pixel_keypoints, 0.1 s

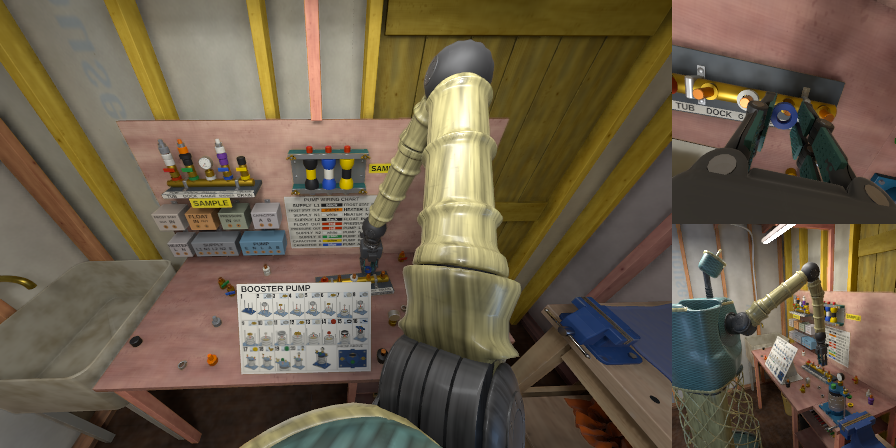R 136 183 955, 0 75 66, 100 -2 2, 30. Base. Head -49 35. Camera 823, 0 -81 -58

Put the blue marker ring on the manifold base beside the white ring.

R536535503530564503535563502 B500500500
